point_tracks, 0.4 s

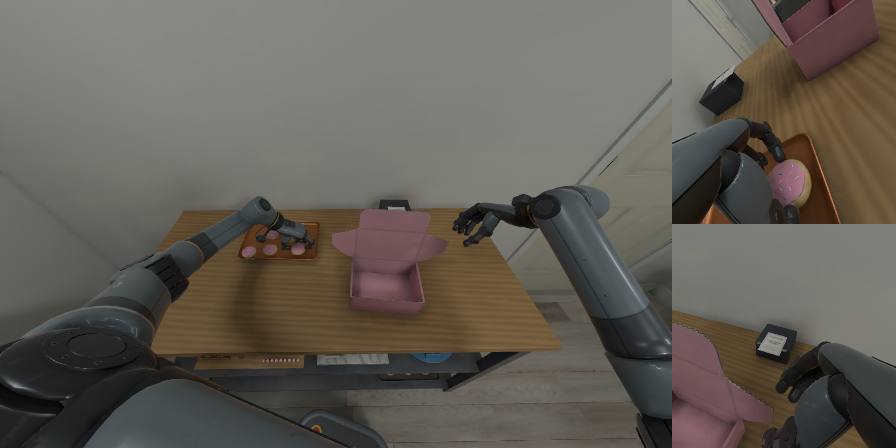R 345 28 604, -47 69 55, 4 -61 79, 40, tips 17 19 124, 26 75 125, 6 75 124, -15 75 121. L -142 91 847, 0 71 71, -98 13 -13, 29, tips 17 -15 109, 27 -77 109, 6 -44 68, -13 -41 60. Base. Head 18 45. Camera 691, 0 -71 -71
0: (502.2, 200.1, 0.538)
1: (467.8, 240.8, 0.580)
2: (458.7, 226.4, 0.628)
3: (0.017, 0.019, 0.124)
4: (0.026, 0.075, 0.125)
5: (0.006, 0.075, 0.124)
6: (-0.015, 0.075, 0.121)
10: (293.4, 224.8, 0.762)
11: (290.9, 248.0, 0.844)
12: (303.9, 246.1, 0.850)
13: (0.017, -0.015, 0.109)
14: (0.027, -0.077, 0.109)
15: (0.006, -0.044, 0.068)
16: (-0.013, -0.041, 0.060)
base: (0.000, 0.000, 0.000)
head: (0.306, 0.785)

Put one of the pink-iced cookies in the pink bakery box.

0: (502.1, 200.1, 0.538)
1: (467.8, 240.8, 0.580)
2: (458.6, 226.4, 0.628)
3: (0.017, 0.018, 0.124)
4: (0.026, 0.076, 0.125)
10: (293.0, 223.2, 0.757)
11: (292.5, 246.5, 0.840)
12: (301.7, 245.2, 0.844)
13: (0.018, -0.021, 0.107)
14: (0.027, -0.071, 0.107)
15: (0.006, -0.044, 0.064)
16: (-0.013, -0.043, 0.057)
